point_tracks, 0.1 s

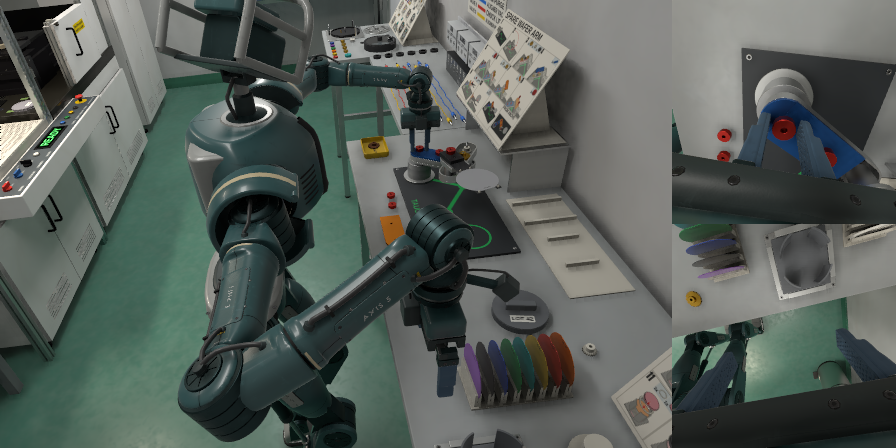R 139 180 699, 9 80 60, 8 59 -80, 110. L 253 -233 1497, 9 80 60, 100 -4 -9, 31. Base. Camera 837, -9 -80 -60
0: (435.9, 290.1, 0.627)
1: (423.1, 316.5, 0.751)
2: (445.0, 390.7, 0.647)
10: (419.2, 108.6, 1.426)
11: (427.1, 145.3, 1.495)
12: (410.1, 146.3, 1.499)
base: (0.000, 0.000, 0.000)

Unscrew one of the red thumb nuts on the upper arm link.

0: (435.7, 290.2, 0.627)
1: (422.9, 316.6, 0.751)
2: (444.8, 390.8, 0.647)
10: (419.2, 108.6, 1.426)
11: (426.5, 147.3, 1.486)
12: (410.8, 144.4, 1.508)
